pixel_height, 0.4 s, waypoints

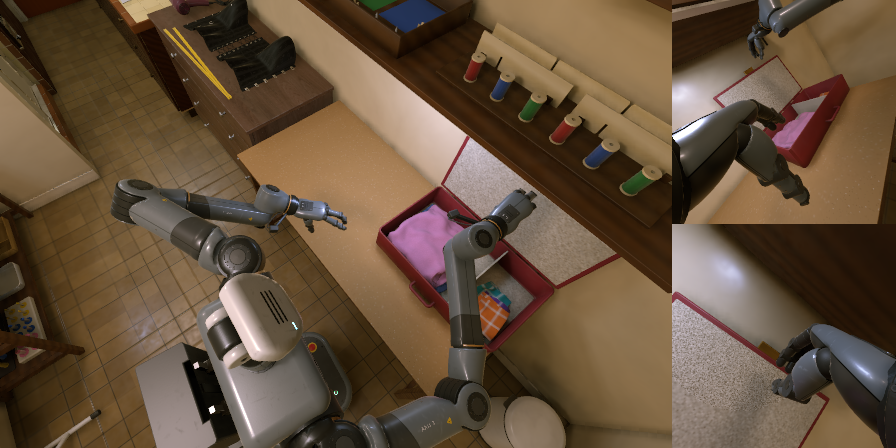R 485 746 457, 59 69 43, 56 -72 41, 20, tips 17 28 124, 25 65 125, 6 65 125, -13 40 66. L -26 967 503, 42 91 -6, -91 42 3, 96, tips 17 13 122, 29 -106 123, 6 -107 125, -13 -41 67. Base. Camera 1218, 0 88 47, 100 0 0

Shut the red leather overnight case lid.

R515204471500500500499t500500500i500500500m500500500r500500500 L327226251500500500500t500500500i500500500m500501500r500500500 B562500499
